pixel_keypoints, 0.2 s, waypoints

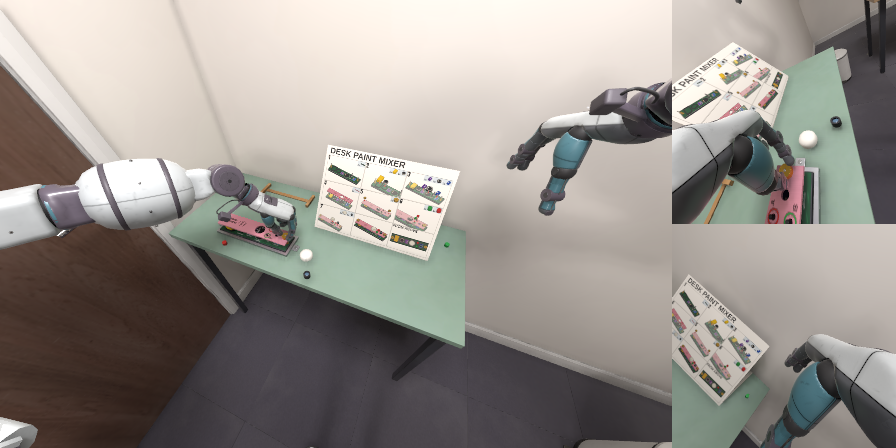R 393 -85 451, 0 67 74, 16 -73 67, 119, tips 21 -14 152, 30 130 154, 6 130 155. L -175 32 750, -1 65 76, -99 12 -11, 0, tips 10 -44 154, 35 -71 155, 9 -56 87. Base. Head 9 48. Camera 645, 0 -67 -74

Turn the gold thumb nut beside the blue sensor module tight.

R740346502 L441475503444513503450512502t496498499i503501499m500500500 B500500500 E500500
